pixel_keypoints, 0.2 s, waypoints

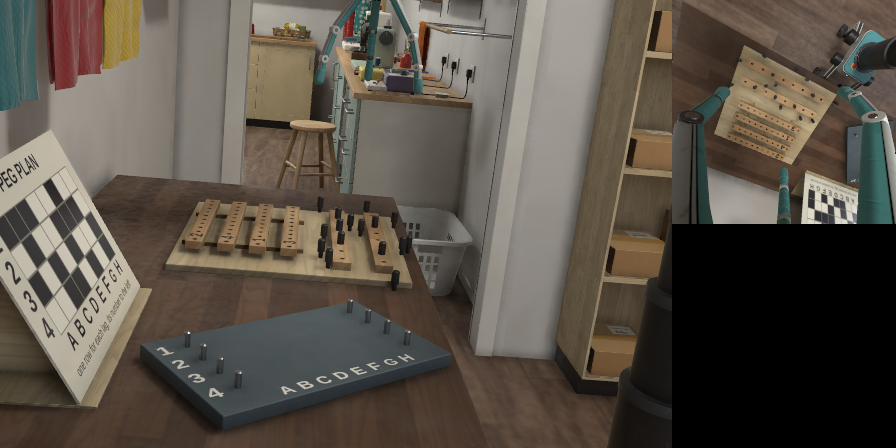R 57 -251 1437, -9 96 27, -3 27 -96, 175, tips 0 -96 200, 83 48 200, -83 48 200. Base. Camera 453, 9 -96 -27

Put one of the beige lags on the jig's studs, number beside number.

R536210507529304506530324507 B500500500
